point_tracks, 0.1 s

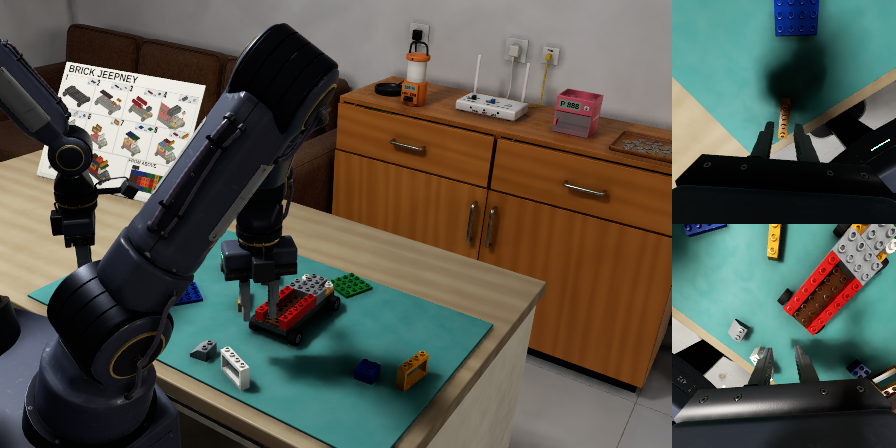R -123 138 1147, -5 90 44, 96 -8 26, 31. L -441 80 1268, -4 90 44, 28 43 -86, 28. Base. Camera 719, 5 -90 -43
0: (258.1, 243.0, 1.095)
1: (242.4, 311.4, 1.140)
2: (273.7, 308.0, 1.154)
10: (77.1, 206.4, 1.215)
11: (84.6, 275.0, 1.247)
12: (85.2, 261.8, 1.288)
base: (0.000, 0.000, 0.000)

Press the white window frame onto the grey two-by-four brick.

0: (240.7, 259.4, 1.060)
1: (227.0, 331.4, 1.101)
2: (255.9, 323.8, 1.123)
10: (77.0, 206.4, 1.216)
11: (84.6, 275.0, 1.247)
12: (85.2, 261.8, 1.289)
